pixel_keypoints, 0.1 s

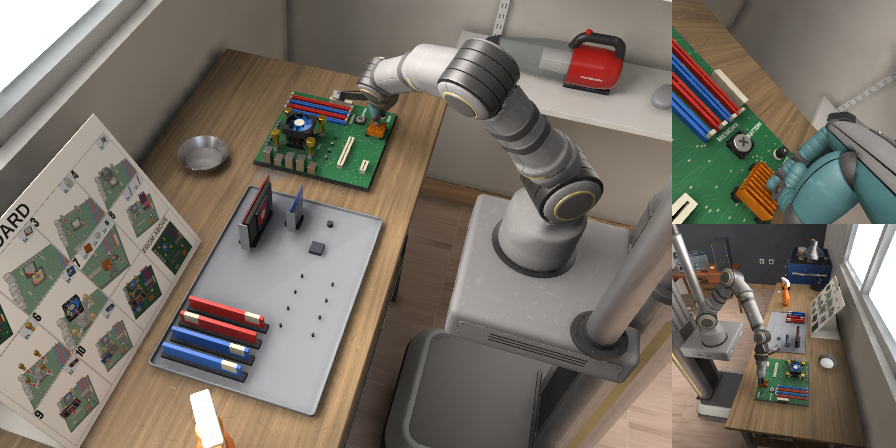R 90 -219 1353, -3 65 76, 29 -72 63, 0, tips 17 37 68, 15 40 104, 5 37 62. Base. Camera 926, 3 -65 -76

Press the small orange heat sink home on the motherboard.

R545287510t500500500i500500500m500500500 B500500500
